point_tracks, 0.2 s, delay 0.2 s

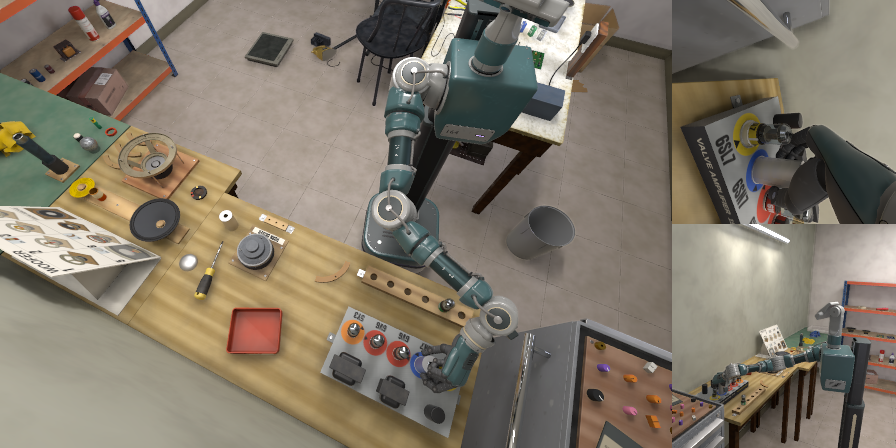R 223 346 732, -62 30 73, -11 89 -45, 36, tips 14 18 125, 25 70 126, 7 69 125, -10 43 56, -22 41 51. Base. Camera 891, 1 -44 -90
0: (473.2, 367.7, 0.644)
1: (426.0, 352.7, 0.744)
2: (426.7, 377.9, 0.719)
3: (0.014, 0.018, 0.125)
4: (0.025, 0.070, 0.126)
5: (0.007, 0.069, 0.125)
6: (-0.010, 0.043, 0.056)
7: (-0.022, 0.041, 0.051)
base: (0.000, 0.000, 0.000)

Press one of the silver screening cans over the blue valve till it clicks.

0: (479.0, 368.4, 0.620)
1: (429.4, 349.7, 0.723)
2: (429.9, 380.3, 0.694)
3: (0.014, 0.015, 0.124)
4: (0.024, 0.076, 0.126)
5: (0.007, 0.075, 0.125)
6: (-0.010, 0.042, 0.058)
7: (-0.022, 0.040, 0.052)
